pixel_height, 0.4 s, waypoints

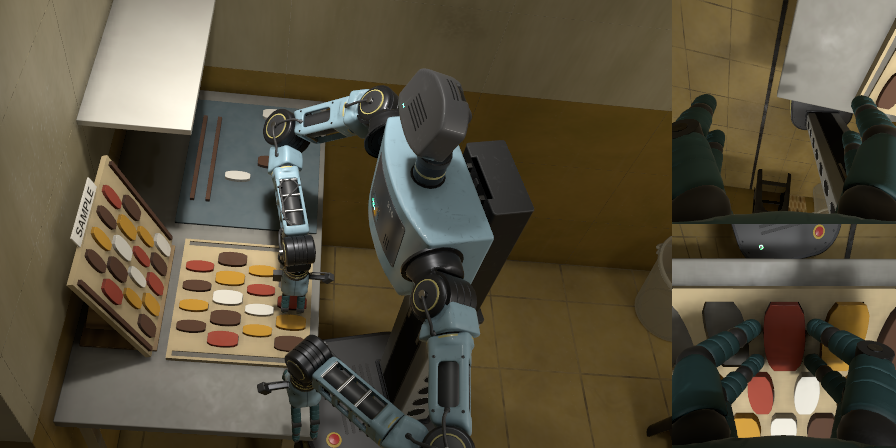R 71 1596 915, 0 100 0, -1 0 -100, 38, tips 19 -27 131, 19 27 131, -19 27 131, -19 -27 131. L 88 1457 587, 0 100 0, -20 0 98, 112, tips 19 66 131, 19 -66 131, -19 -66 131, -19 66 131. Base. Camera 1628, 9 81 58, 99 -11 0

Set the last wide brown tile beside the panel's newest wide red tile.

R290279062500502500506t500497500i500503500m500503500r500498500 L299403171500500499500 B499499500
